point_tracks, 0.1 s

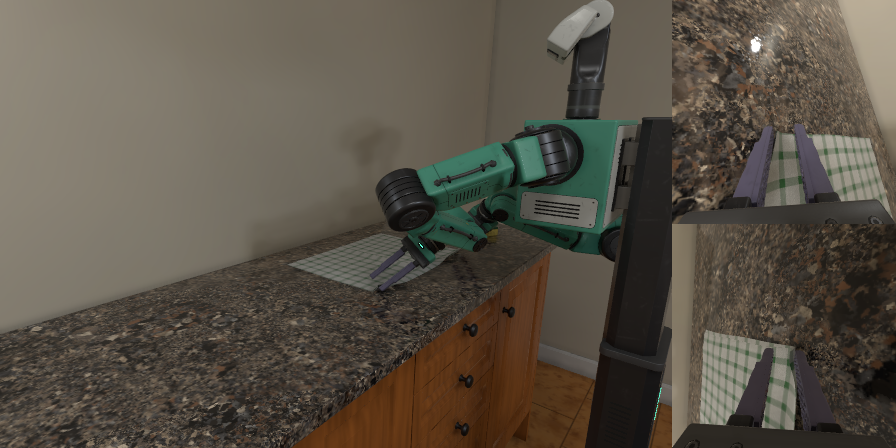R 394 54 1329, -31 58 75, 57 74 -34, 26. L 105 135 1011, -78 62 3, -58 -74 34, 26. Camera 405, 0 -97 -24
0: (481.5, 217.6, 1.238)
1: (455.1, 234.7, 1.337)
2: (464.9, 245.7, 1.321)
10: (418.1, 248.4, 1.008)
11: (372.9, 272.0, 1.019)
12: (384.5, 287.0, 1.003)

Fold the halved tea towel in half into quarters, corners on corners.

0: (481.4, 217.0, 1.238)
1: (455.0, 233.9, 1.337)
2: (465.5, 245.6, 1.320)
10: (418.3, 248.6, 1.006)
11: (372.6, 271.7, 1.018)
12: (385.0, 287.6, 1.001)
